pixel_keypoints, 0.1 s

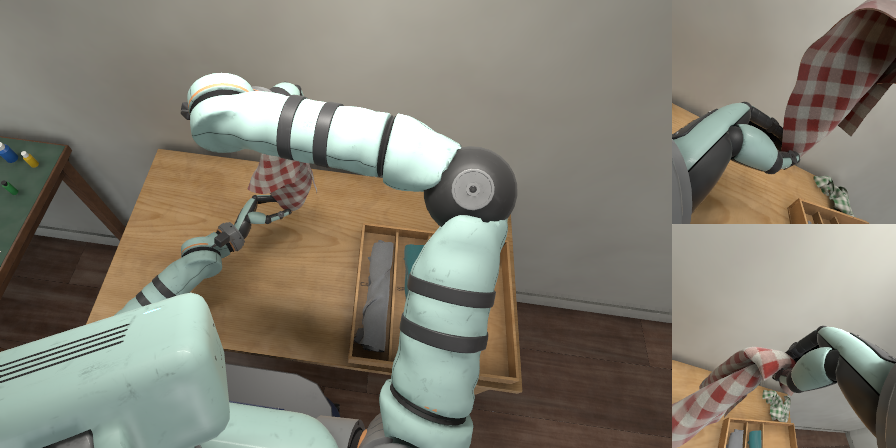R -74 -159 690, 8 30 95, 53 -82 21, 0, tips 12 40 102, 17 48 105, 4 44 104. L -107 -34 926, 99 -7 12, 11 88 -46, 4, tips 12 -31 104, 17 -48 105, 4 -48 105. Base. Camera 985, 3 -47 -88

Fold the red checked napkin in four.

R436281500t504521488i499481491m500493496 L393480500450480502449470498t500497500i500505500m500505500
